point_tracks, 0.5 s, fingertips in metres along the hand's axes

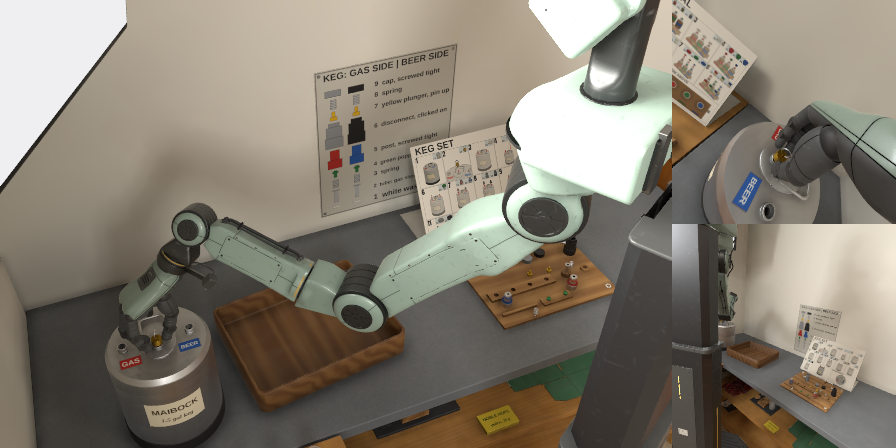R -358 224 1437, 2 76 64, -90 30 -32, 22, tips 19 36 149, 31 77 150, 8 76 150, -14 49 79. Base. Camera 2115, -3 -77 -64
0: (142.8, 293.7, 1.360)
1: (164.8, 332.5, 1.444)
2: (144.1, 339.9, 1.430)
3 thumb: (0.019, 0.036, 0.149)
4 index: (0.031, 0.077, 0.150)
5 middle: (0.008, 0.076, 0.150)
6 ring: (-0.014, 0.049, 0.079)
base: (0.000, 0.000, 0.000)

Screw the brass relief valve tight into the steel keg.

0: (142.3, 293.3, 1.360)
1: (159.6, 335.2, 1.438)
2: (149.4, 337.2, 1.435)
3 thumb: (0.020, 0.041, 0.148)
4 index: (0.031, 0.067, 0.149)
5 middle: (0.008, 0.069, 0.149)
